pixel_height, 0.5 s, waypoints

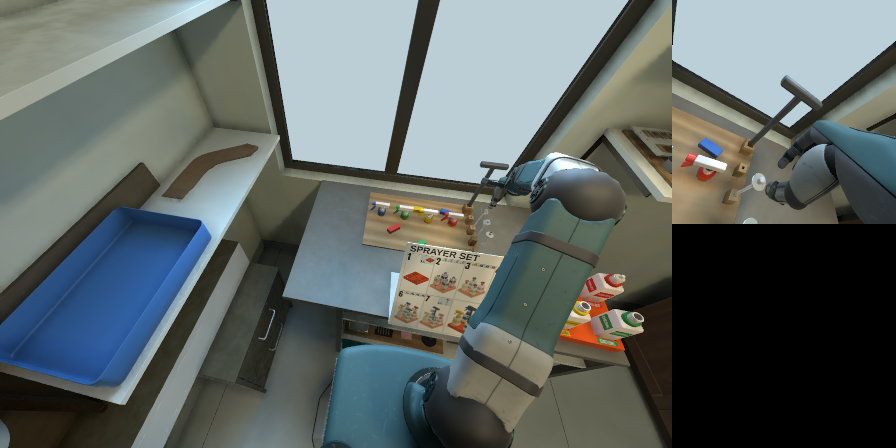R 559 654 608, 0 100 0, 54 0 84, 12, tips 15 28 124, 15 66 125, 7 43 74. Base. Camera 855, 0 79 61, 100 0 0

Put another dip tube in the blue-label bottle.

R485208162500499500501t500500500i500500500m500500500
